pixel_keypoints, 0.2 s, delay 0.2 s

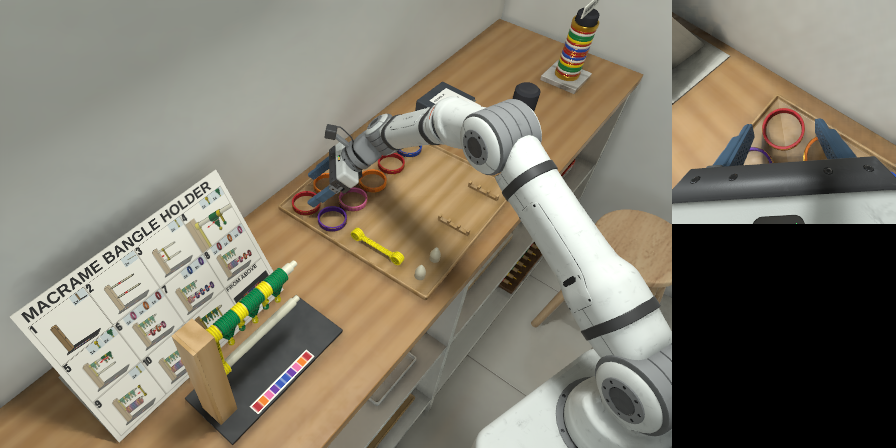R -51 -84 1328, -70 47 53, -2 -76 65, 79. Base. Camera 1015, 0 -65 -76

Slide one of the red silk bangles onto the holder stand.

R508419515472481514472436514 B500500500
